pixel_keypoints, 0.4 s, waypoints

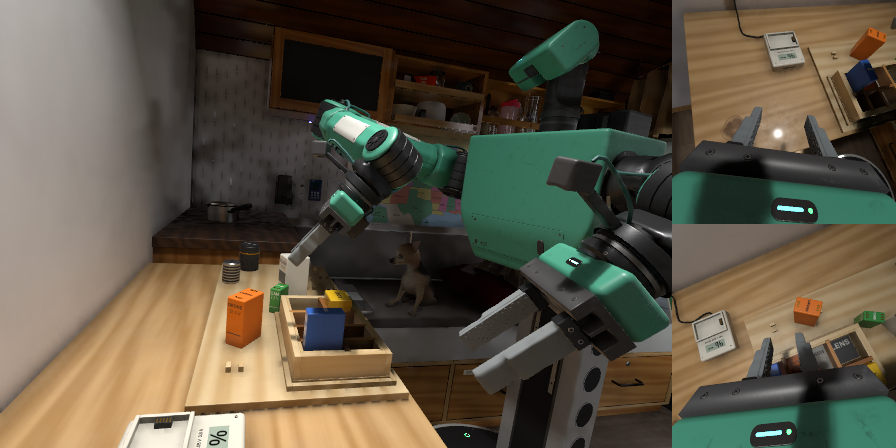R -59 47 567, -70 71 11, 0 -16 99, 32. L 132 116 319, -76 61 22, 17 -14 97, 60. Camera 1096, 10 -98 -15

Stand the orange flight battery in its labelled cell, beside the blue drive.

R477462529414543524443526599 L769575499636662499657729499
